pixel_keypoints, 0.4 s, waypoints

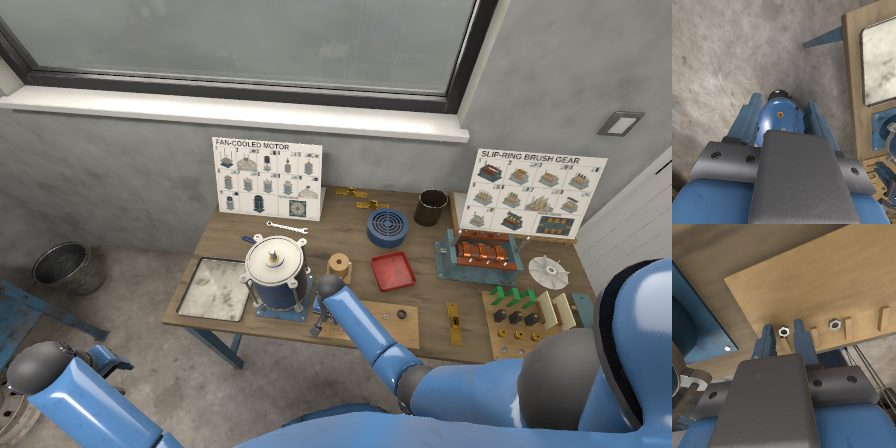R -16 300 938, 0 60 80, 96 22 -16, 26. L -498 342 656, -14 52 84, 58 -64 49, 58. Base. Head -13 53. Camera 953, 0 -60 -80

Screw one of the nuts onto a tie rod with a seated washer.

R494617502491638500497641504 L246720500 B500500500 E501500
